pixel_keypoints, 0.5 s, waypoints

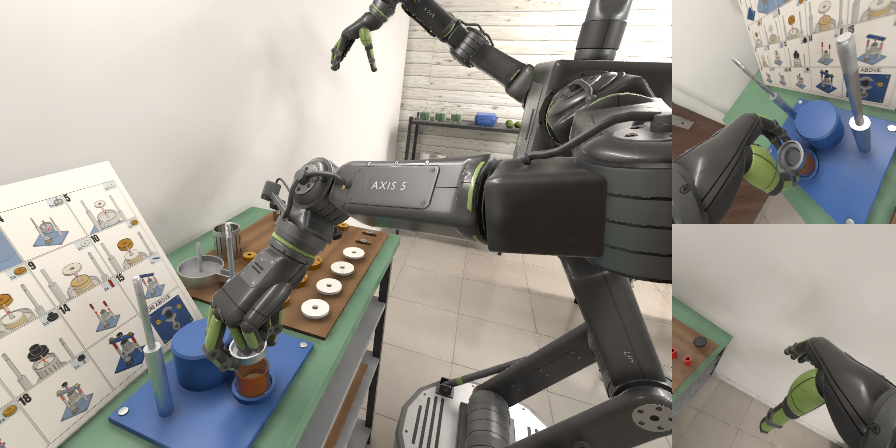R 50 -444 999, -4 91 41, -93 -18 32, 96, tips 15 -12 123, 21 106 124, 4 106 125, -13 107 122, -28 104 102. L -111 158 454, -4 90 43, 79 -24 57, 40, tips 15 -18 124, 24 -74 126, 6 -71 125, -10 -43 55, -22 -42 51. Base. Camera 416, 4 -91 -41

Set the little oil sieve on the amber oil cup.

R519192500 L410580504432684496400709514t502487498i499510498m500504499r500500500l500500500 B500500500
